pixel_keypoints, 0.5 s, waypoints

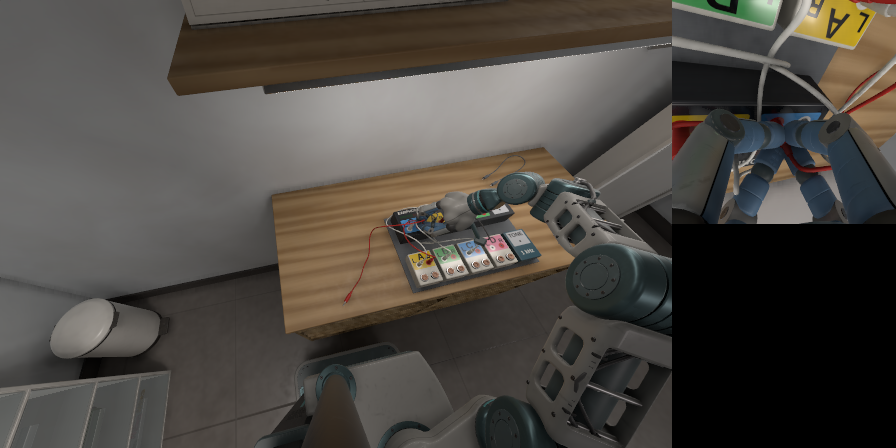R 273 -3 703, -50 29 81, -82 -46 -34, 4, tips 0 -11 155, 11 0 158, 0 12 157, -11 0 158. Base. Head 78 60. Camera 695, 0 -50 -87

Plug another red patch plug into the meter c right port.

R621478502591503508580491495t500485504i515500500m500515501r484500500
